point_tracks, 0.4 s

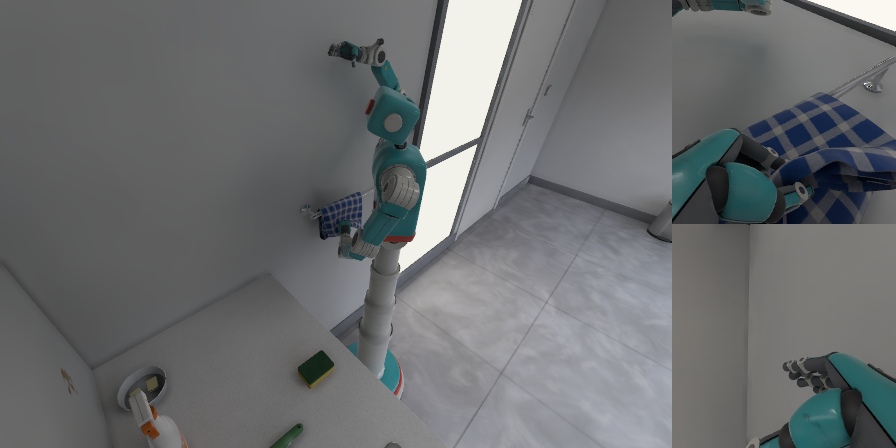R 21 -495 887, -33 75 -56, -81 -53 -23, 63, tips 10 -8 81, 14 69 82, 3 70 83, -8 70 80, -19 69 68. L 46 -3 1280, 0 -22 98, 7 97 22, 1, tips 12 -21 83, 12 -33 83, 4 -30 42, -6 -28 37, -14 -28 34. Camera 896, 3 -81 -58
0: (354.4, 38.9, 0.955)
1: (353.5, 64.7, 0.897)
2: (330.7, 46.0, 0.877)
3: (0.010, -0.008, 0.081)
4: (0.014, 0.069, 0.082)
5: (0.003, 0.070, 0.083)
6: (-0.008, 0.070, 0.080)
7: (-0.019, 0.069, 0.068)
10: (346.8, 228.9, 1.163)
11: (345.9, 224.7, 1.283)
12: (345.6, 219.9, 1.278)
13: (0.012, -0.021, 0.083)
14: (0.012, -0.033, 0.083)
15: (0.004, -0.030, 0.042)
16: (-0.006, -0.028, 0.037)
17: (-0.014, -0.028, 0.034)

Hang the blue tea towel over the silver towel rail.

10: (346.8, 229.0, 1.163)
11: (346.0, 226.0, 1.284)
12: (345.5, 218.7, 1.277)
13: (0.010, -0.011, 0.082)
14: (0.011, -0.049, 0.083)
15: (0.004, -0.029, 0.048)
16: (-0.006, -0.027, 0.040)
17: (-0.014, -0.026, 0.037)
